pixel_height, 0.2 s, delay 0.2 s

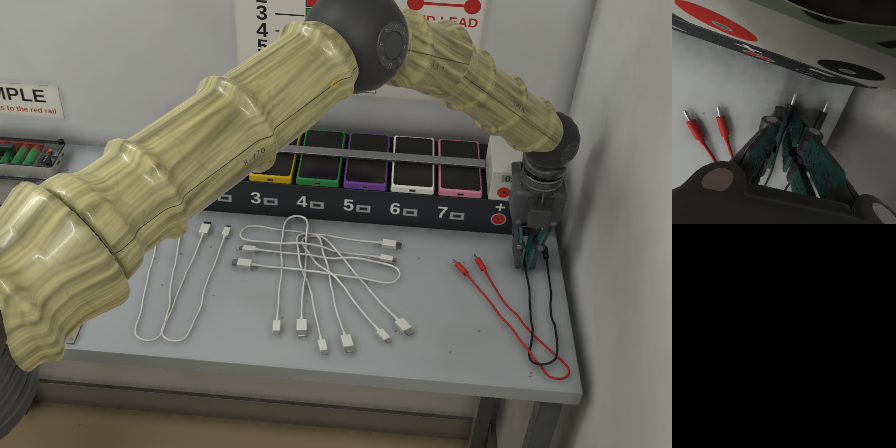R 347 952 1076, 1 100 1, 100 -1 -7, 9. Base. Camera 974, 2 64 77, 100 -3 0

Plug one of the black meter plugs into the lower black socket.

R525238044499502501492 B500500500
